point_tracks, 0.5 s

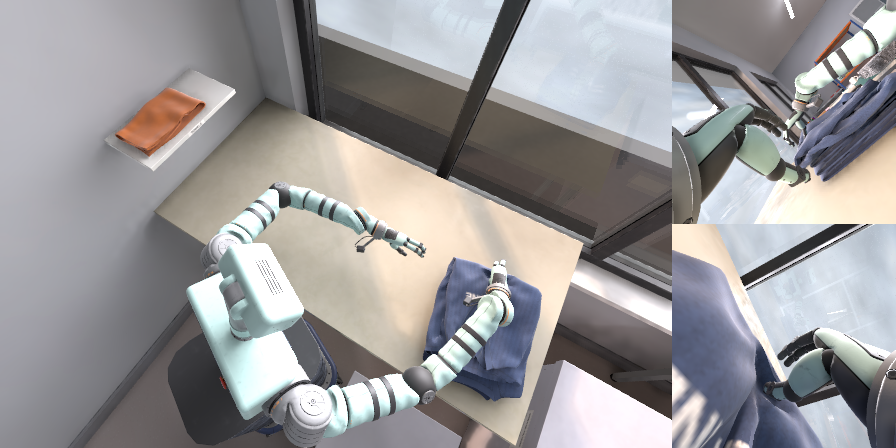R 518 162 1078, 44 13 89, 21 -98 4, 36, tips 13 15 104, 18 64 105, 3 64 105. L 247 96 1082, 69 59 42, -57 8 81, 61, tips 12 -2 104, 18 -76 105, 3 -76 105. Base. Camera 1151, -3 -46 -89
0: (496.0, 273.5, 0.972)
1: (494.7, 282.1, 1.077)
2: (498.0, 264.9, 1.080)
3: (0.013, 0.015, 0.104)
4: (0.018, 0.064, 0.105)
5: (0.003, 0.064, 0.105)
10: (388.7, 231.1, 1.032)
11: (402.6, 252.8, 1.115)
12: (421.6, 252.6, 1.050)
13: (0.012, -0.002, 0.104)
14: (0.018, -0.076, 0.105)
15: (0.003, -0.076, 0.105)
base: (0.000, 0.000, 0.000)

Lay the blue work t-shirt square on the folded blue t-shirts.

0: (503.1, 269.9, 0.932)
1: (498.4, 282.7, 1.037)
2: (502.1, 263.7, 1.044)
3: (0.013, 0.013, 0.104)
4: (0.018, 0.066, 0.105)
5: (0.003, 0.066, 0.105)
10: (388.7, 231.0, 1.032)
11: (402.5, 252.8, 1.116)
12: (421.6, 252.5, 1.050)
13: (0.012, -0.003, 0.104)
